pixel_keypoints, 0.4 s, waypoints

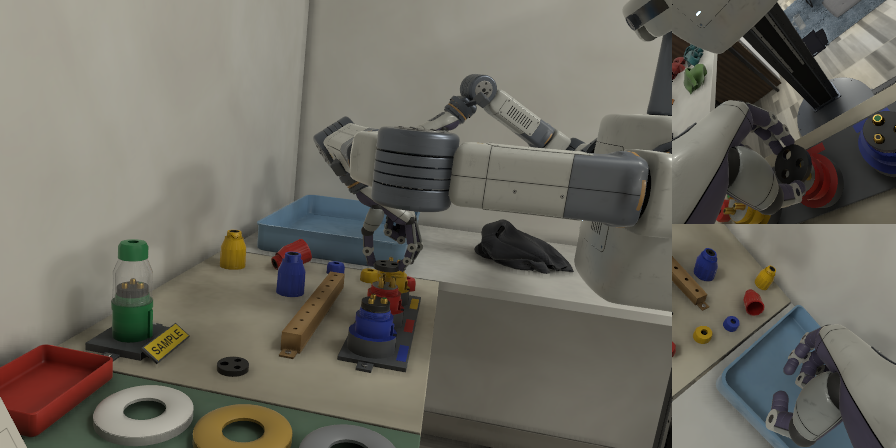R 217 -137 1357, -10 97 21, -99 -8 -8, 10, tips 17 29 106, 18 65 108, 7 44 74, -10 40 66, -21 40 59. L 92 64 983, -8 97 22, -99 -11 12, 38, tips 15 -18 124, 24 -71 125, 6 -71 125, -10 -43 56, -22 -42 51. Camera 1171, 9 -97 -21

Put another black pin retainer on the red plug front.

R595339500594415500582413500t500500500i500500500m500500499r500500500l499500500 L558459517539555518563561514t502478496i499512497m499511496r500500500l500500500
